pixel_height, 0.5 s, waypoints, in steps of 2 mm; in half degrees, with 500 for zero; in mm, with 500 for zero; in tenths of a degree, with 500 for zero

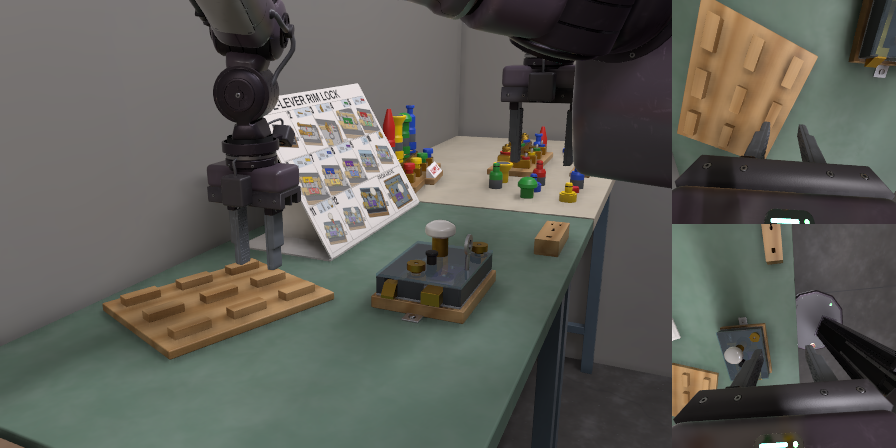R 282 159 868, 0 100 0, 89 0 -46, 60. L -107 265 770, 1 100 0, 88 -1 -48, 39. Base. Camera 1208, -1 28 96, 100 2 0

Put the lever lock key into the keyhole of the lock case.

done
